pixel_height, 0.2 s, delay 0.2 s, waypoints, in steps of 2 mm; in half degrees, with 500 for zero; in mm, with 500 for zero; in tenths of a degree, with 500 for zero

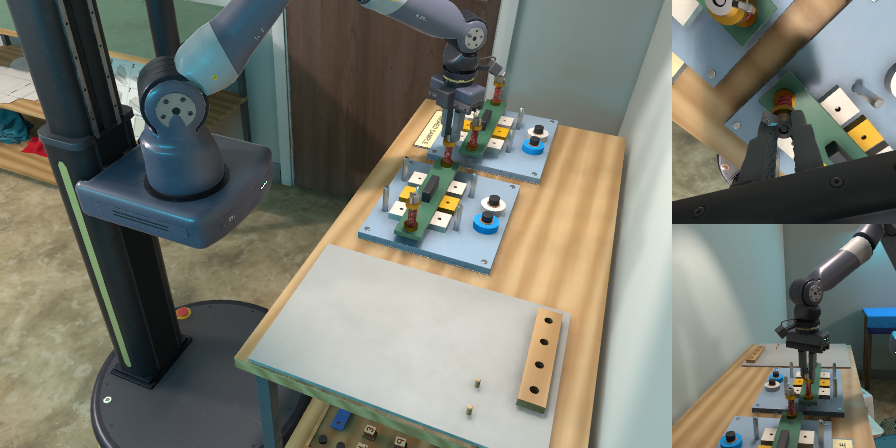R 252 629 1118, 0 100 0, 63 0 -78, 16. Base. Camera 1531, 0 62 79, 100 -1 0

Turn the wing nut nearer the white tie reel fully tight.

R450133451500514500484
